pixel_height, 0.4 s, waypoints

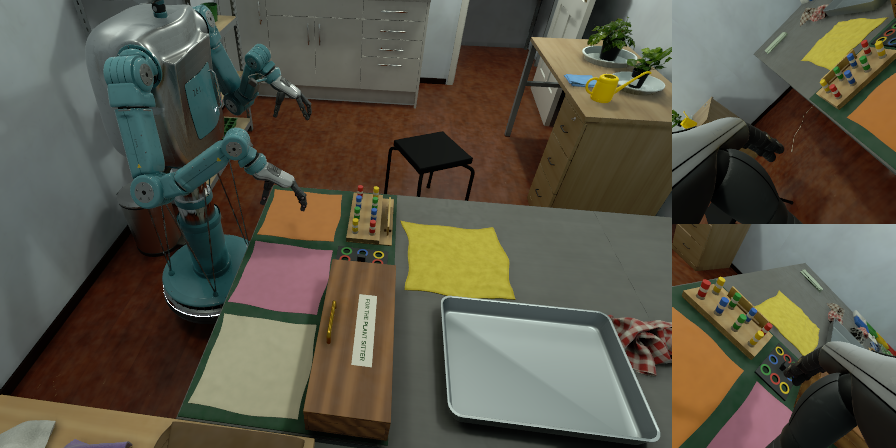R -151 750 952, 0 100 0, 99 0 -13, 96, tips 15 -12 123, 21 106 124, 4 106 125. L -158 697 1396, 0 100 0, -99 0 13, 96, tips 15 12 123, 21 -106 124, 4 -106 125. Base. Camera 927, 0 66 75, 100 0 0

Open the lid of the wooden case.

R282202177 L290114230 B501488503
